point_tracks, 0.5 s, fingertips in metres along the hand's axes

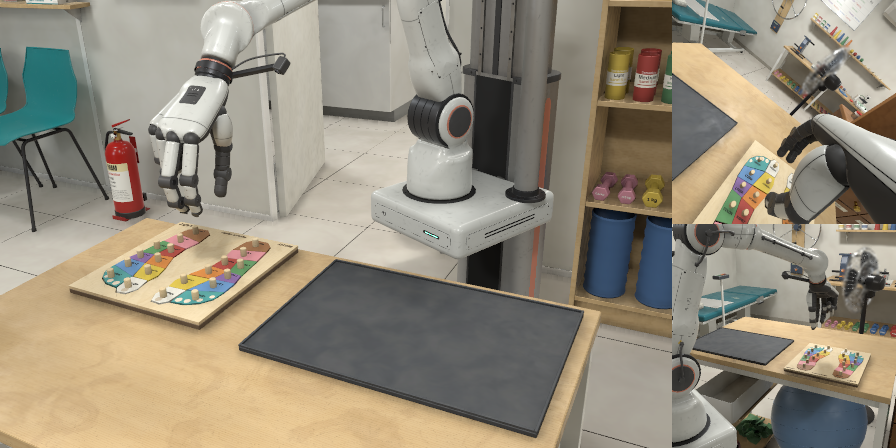R -220 -49 1160, 1 92 39, -44 35 -83, 65, tips 21 24 177, 34 109 179, 9 110 178, -14 57 94, -30 55 84. Camera 588, -4 -91 -40
0: (197.8, 124.2, 1.114)
1: (218.8, 186.0, 1.195)
2: (189.0, 202.0, 1.125)
3 thumb: (0.021, 0.024, 0.177)
4 index: (0.034, 0.109, 0.179)
5 middle: (0.009, 0.110, 0.178)
6 ring: (-0.014, 0.057, 0.094)
7 little: (-0.030, 0.055, 0.084)

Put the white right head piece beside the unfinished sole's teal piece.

done
